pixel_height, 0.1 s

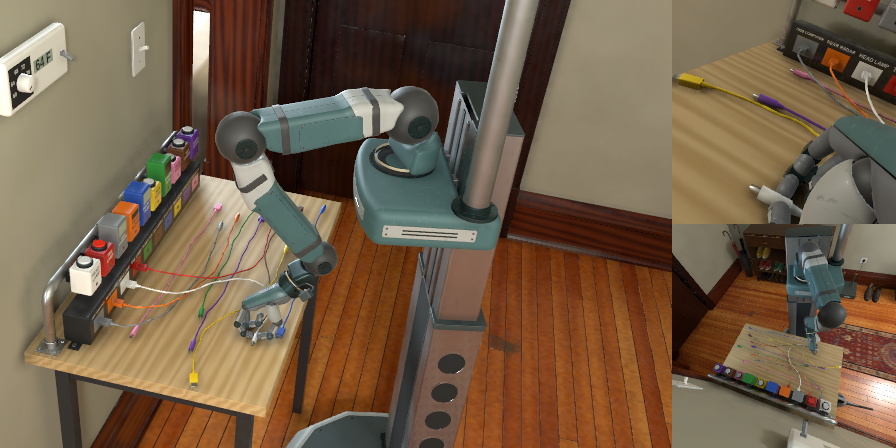R -46 1219 1353, -6 93 -37, -99 0 16, 0, tips 18 35 106, 19 55 108, 7 44 63. Base. Camera 1216, 6 55 83, 99 -11 0

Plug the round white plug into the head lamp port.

R253334012500500500500t501509496i502490494m500501499
